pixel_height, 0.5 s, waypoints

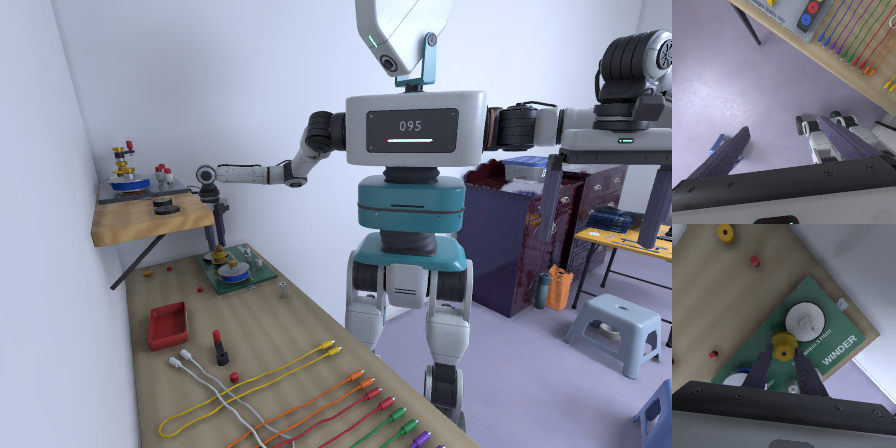R -442 432 1084, 0 100 0, 35 0 94, 38. L 412 197 490, 0 100 0, -96 0 28, 128. Base. Camera 515, -1 32 95, 100 3 0

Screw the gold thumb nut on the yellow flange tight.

R216245083500506500481 B500500500
